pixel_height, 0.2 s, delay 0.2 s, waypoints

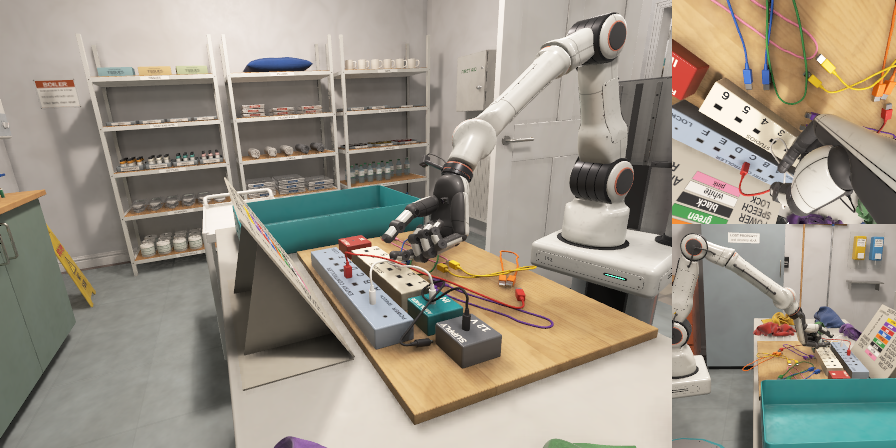R 104 263 705, -87 25 -44, 31 95 -7, 6, tips 21 47 177, 22 86 178, 9 62 105, -14 57 94, -30 55 84. Base. Camera 388, -2 29 96, 100 6 0

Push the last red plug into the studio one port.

R401244127535467531501t500500500i499499500m500501500r500500500l500499499 B500500500
